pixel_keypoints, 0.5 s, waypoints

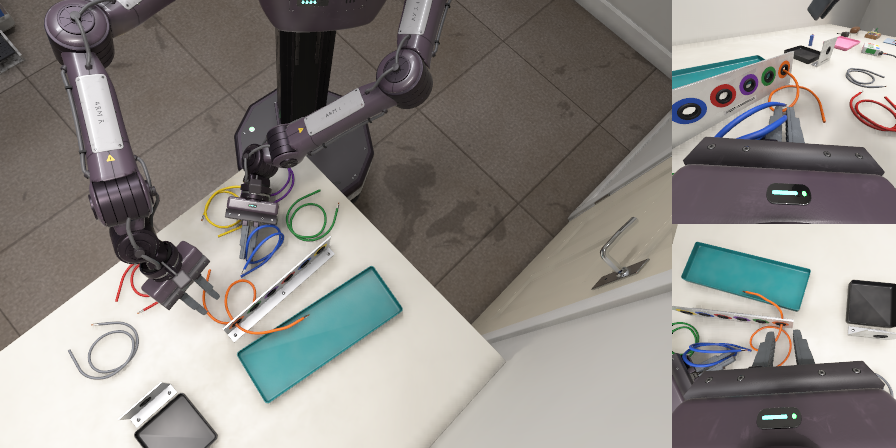R -247 147 966, 38 60 70, -57 75 -33, 26. L -197 67 1115, -14 99 -4, -99 -14 -4, 5. Camera 1136, 9 -33 -94

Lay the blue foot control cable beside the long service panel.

R332563500 L425471497412549498420552497
